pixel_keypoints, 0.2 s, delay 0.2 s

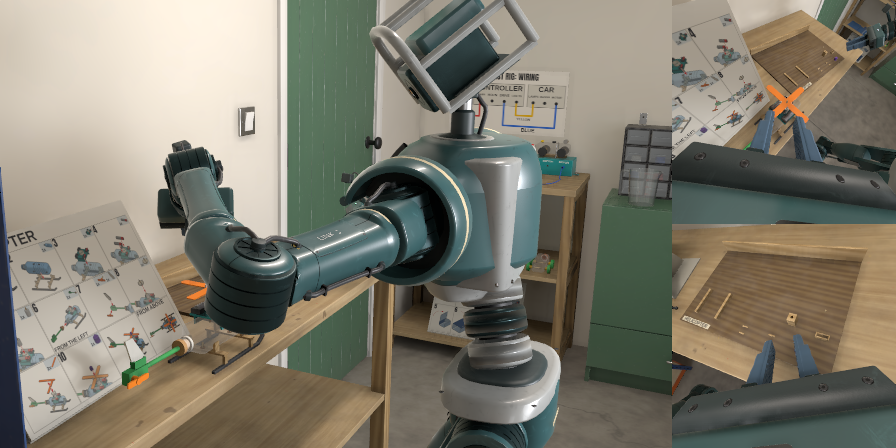R -13 40 1766, -73 67 11, -3 -20 98, 27. L -221 16 1195, -10 42 90, 99 -3 12, 27. Base. Camera 1423, 2 -97 -24

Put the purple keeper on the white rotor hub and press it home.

R536469503500522507499515507 L360464500 B500500500
